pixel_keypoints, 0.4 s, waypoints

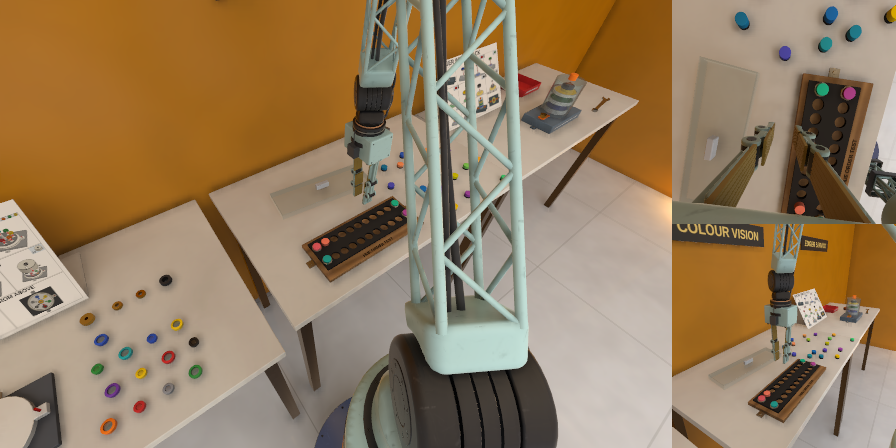R 88 -103 1028, -1 67 75, 58 61 -54, 38. Camera 1645, 0 -65 -76

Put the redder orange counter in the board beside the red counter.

R553372585544409578555422580
